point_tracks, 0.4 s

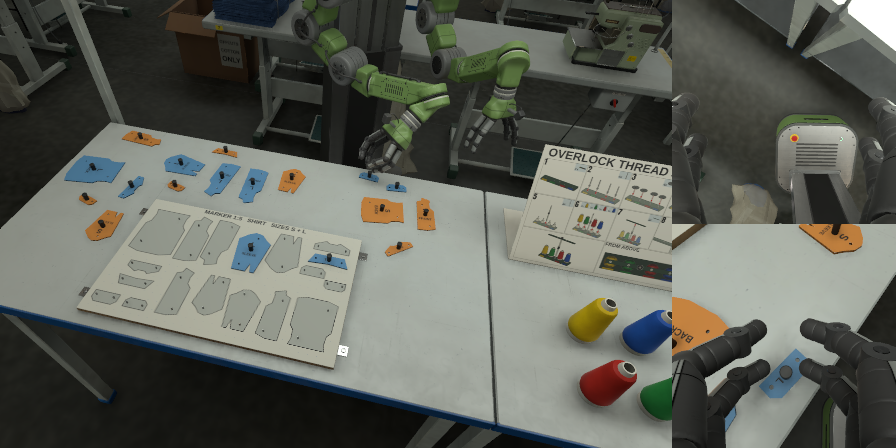R 99 -182 1188, -69 67 26, -45 -68 57, 25, tips 18 -20 147, 18 20 146, -18 20 146, -18 -20 147. L 483 -253 1252, 0 78 63, -94 21 -27, 126, tips 18 74 147, 18 -74 147, -18 -74 147, -18 74 147. Base. Camera 826, 6 -66 -75
0: (398.2, 131.5, 1.156)
1: (372.4, 165.9, 1.175)
2: (364.8, 156.9, 1.200)
3: (0.018, -0.020, 0.147)
4: (0.018, 0.020, 0.146)
5: (-0.018, 0.020, 0.146)
6: (-0.018, -0.020, 0.147)
10: (499.8, 104.8, 1.177)
11: (470.0, 145.7, 1.233)
12: (509.1, 138.2, 1.272)
13: (0.018, 0.074, 0.147)
14: (0.018, -0.074, 0.147)
15: (-0.018, -0.074, 0.147)
16: (-0.018, 0.074, 0.147)
base: (0.000, 0.000, 0.000)

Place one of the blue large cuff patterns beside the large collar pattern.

0: (398.3, 132.4, 1.157)
1: (372.3, 166.6, 1.177)
2: (364.8, 157.5, 1.202)
3: (0.018, -0.020, 0.146)
4: (0.018, 0.021, 0.146)
6: (-0.018, -0.020, 0.146)
10: (499.8, 104.8, 1.177)
11: (469.9, 145.7, 1.233)
12: (509.1, 138.2, 1.272)
base: (0.000, 0.000, 0.001)
